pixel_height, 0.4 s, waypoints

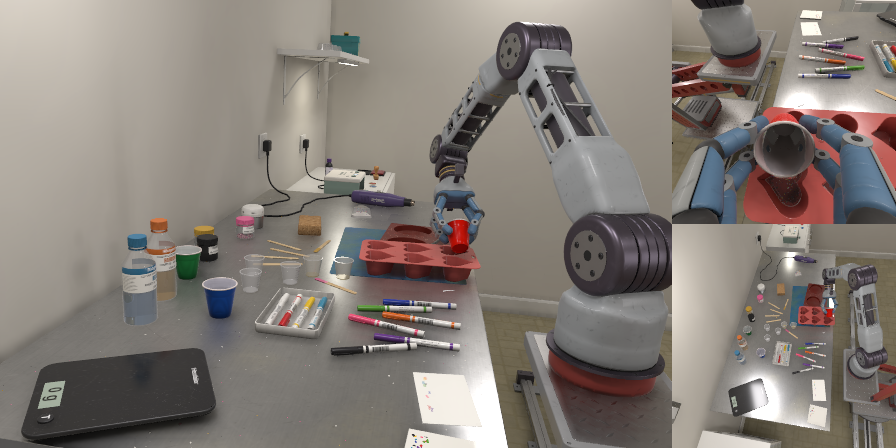R 290 330 1204, 0 63 -77, -100 0 0, 32, tips 19 -24 147, 18 25 147, -18 24 147, -18 -24 146. Base. Camera 423, 1 26 97, 100 -5 0

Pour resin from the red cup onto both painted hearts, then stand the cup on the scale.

R457233093500500500485t500504499i500493498m500493498r500505499 B500500500
